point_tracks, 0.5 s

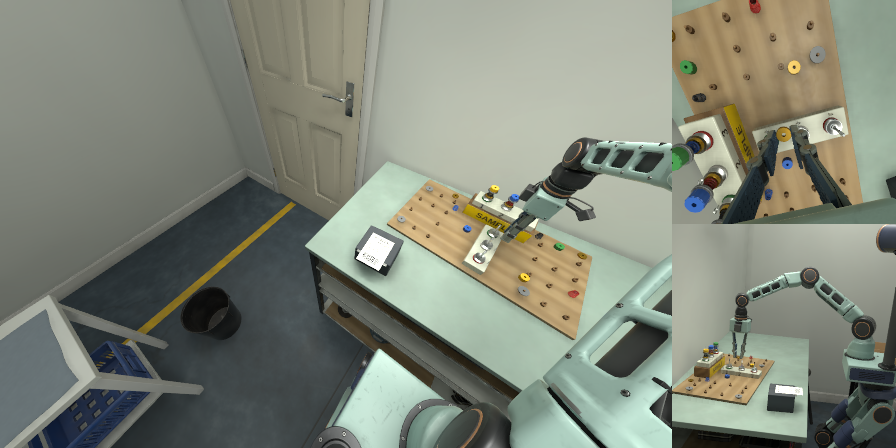R 544 28 699, -1 62 79, -67 58 -46, 23. Base. Camera 672, 0 -62 -78
0: (536.6, 205.9, 0.605)
1: (511.3, 227.9, 0.709)
2: (506.9, 236.2, 0.689)
base: (0.000, 0.000, 0.000)

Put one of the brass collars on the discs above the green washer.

0: (530.5, 191.6, 0.627)
1: (506.4, 215.3, 0.731)
2: (502.6, 221.9, 0.713)
